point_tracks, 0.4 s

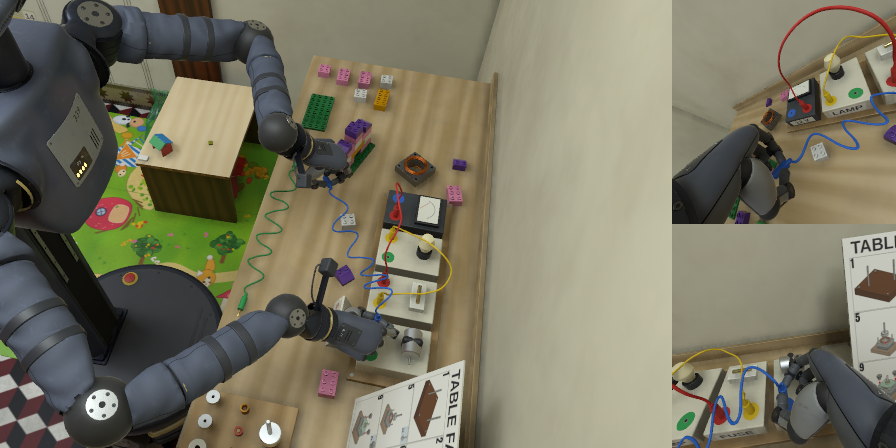R 80 184 1128, 35 -2 94, 83 47 -30, 2, tips 19 34 106, 20 57 108, 7 45 62, -10 43 55, -22 42 50. L -16 -83 1281, -6 51 86, -94 25 -22, 1, tips 18 -35 106, 18 -57 108, 7 -45 62, -10 -43 55, -22 -42 50. Base. Camera 1104, 4 -58 -81
0: (357.3, 331.8, 1.016)
1: (372.4, 316.7, 1.132)
2: (382.3, 322.8, 1.125)
3: (0.019, 0.034, 0.106)
4: (0.020, 0.057, 0.108)
5: (0.007, 0.045, 0.062)
6: (-0.010, 0.043, 0.055)
7: (-0.022, 0.042, 0.050)
10: (330.6, 150.1, 1.178)
11: (322.8, 185.5, 1.279)
12: (331.9, 183.2, 1.283)
13: (0.018, -0.035, 0.106)
14: (0.018, -0.057, 0.108)
15: (0.007, -0.045, 0.062)
16: (-0.010, -0.043, 0.055)
17: (-0.022, -0.042, 0.050)
base: (0.000, 0.000, 0.000)

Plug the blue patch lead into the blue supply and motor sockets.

0: (357.2, 331.8, 1.016)
1: (372.8, 317.1, 1.131)
2: (381.7, 322.6, 1.125)
3: (0.020, 0.045, 0.100)
4: (0.021, 0.047, 0.101)
6: (-0.010, 0.044, 0.055)
7: (-0.022, 0.043, 0.050)
10: (337.4, 122.3, 1.164)
11: (334.4, 171.8, 1.244)
12: (343.6, 169.6, 1.248)
13: (0.018, -0.045, 0.101)
14: (0.021, -0.046, 0.101)
15: (0.007, -0.045, 0.063)
16: (-0.011, -0.043, 0.056)
17: (-0.021, -0.042, 0.050)
